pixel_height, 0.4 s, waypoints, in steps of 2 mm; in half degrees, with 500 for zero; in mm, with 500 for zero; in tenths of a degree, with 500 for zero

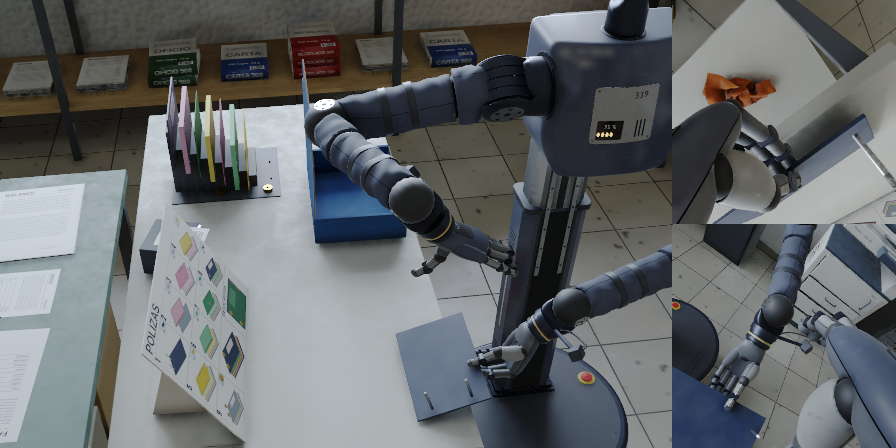R 209 951 1056, 0 100 6, 99 0 13, 96, tips 15 -36 106, 21 130 107, 4 130 108, -13 131 104, -30 124 84. L 254 1200 1058, -99 6 -13, -7 -100 3, 0, tips 16 -39 124, 21 -53 125, 4 -52 125, -12 -51 121, -27 -57 109. Base. Camera 2046, -1 62 78, 100 2 0

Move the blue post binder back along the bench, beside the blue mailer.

R469263562500500500500t501500501i500499500m500500500r500500500l500501499 L469339461495501505500t503470485i499515493m500509496r500502499l500500500
